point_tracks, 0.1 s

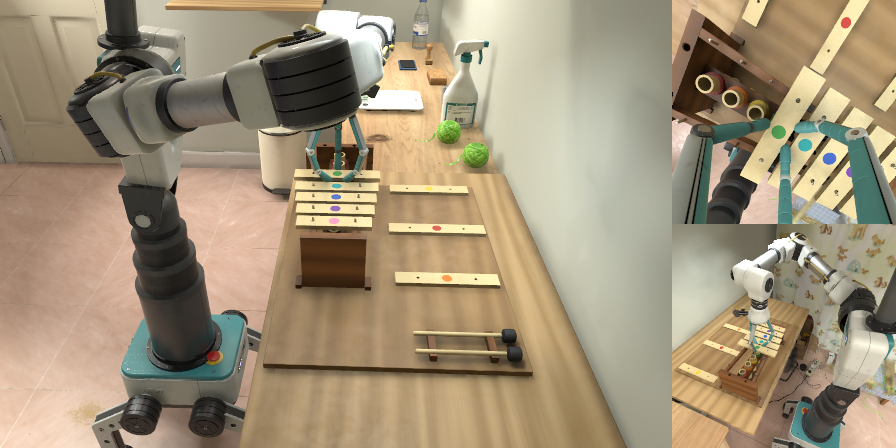R 3 -103 1114, 1 80 60, -3 60 -80, 35, tips 0 -28 199, 17 13 198, -18 12 198. Base. Camera 699, 0 -82 -57
0: (336.3, 121.6, 1.042)
1: (337.0, 167.1, 1.136)
2: (336.2, 180.9, 1.092)
3: (0.000, -0.028, 0.199)
4: (0.017, 0.013, 0.198)
5: (-0.018, 0.012, 0.198)
base: (0.000, 0.000, 0.000)

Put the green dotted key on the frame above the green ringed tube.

0: (336.3, 121.2, 1.041)
1: (336.9, 168.6, 1.130)
2: (336.3, 178.7, 1.098)
3: (0.000, -0.025, 0.199)
4: (0.017, 0.011, 0.198)
5: (-0.016, 0.011, 0.197)
